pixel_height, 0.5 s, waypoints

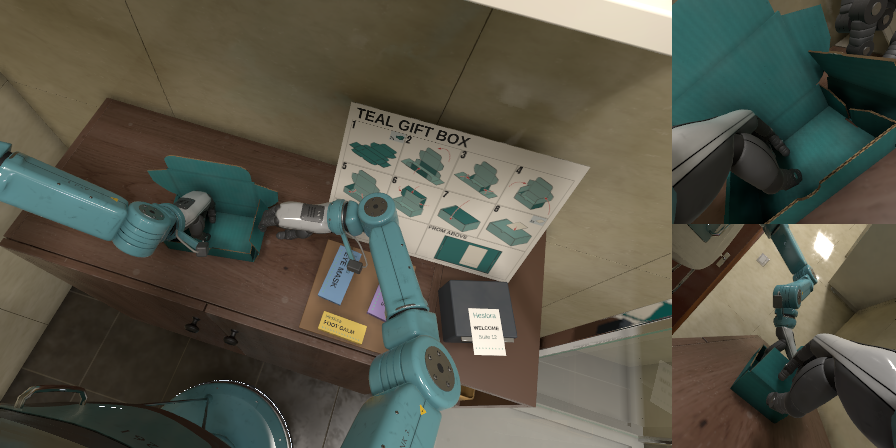R -66 720 322, -54 84 8, -83 -54 12, 12, tips 15 27 124, 15 66 125, 6 43 74. L -206 781 354, 11 99 -3, -16 -1 -99, 14, tips 15 -27 124, 15 -66 125, 7 -44 74. Base. Camera 797, 8 90 43, 100 -8 0

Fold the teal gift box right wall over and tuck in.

R251228066498500486500t500501500i500500500m500500500 L208228007498500501494t500500500i500500500m499501500 B500500500
